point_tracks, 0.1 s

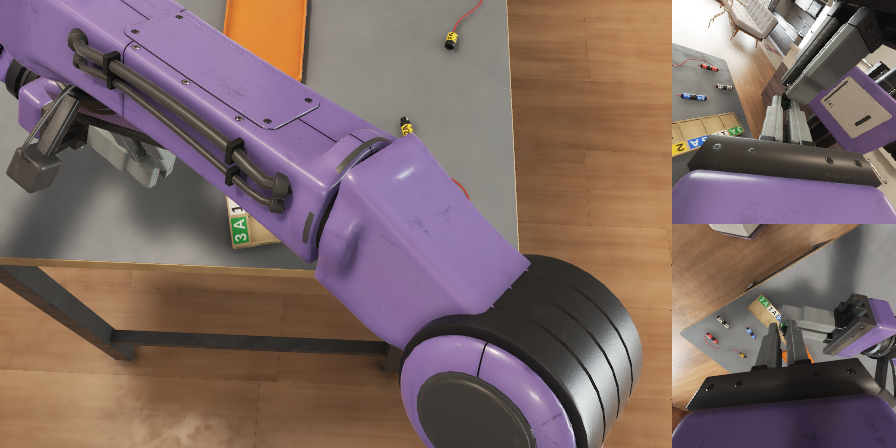R -161 -67 643, 0 32 95, -94 -31 11, 13. L -169 -55 676, 77 63 -12, -54 54 -65, 11. Camera 769, 0 -36 -93
0: (112.1, 76.9, 0.529)
1: (169.4, 151.8, 0.641)
2: (134.7, 140.5, 0.644)
10: (58.1, 84.7, 0.690)
11: (140.5, 171.5, 0.666)
12: (163.8, 155.4, 0.686)

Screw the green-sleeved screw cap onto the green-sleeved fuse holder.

0: (112.6, 73.6, 0.527)
1: (172.4, 150.4, 0.639)
2: (131.3, 137.0, 0.643)
10: (58.4, 85.0, 0.691)
11: (144.9, 168.8, 0.670)
12: (160.0, 158.4, 0.683)
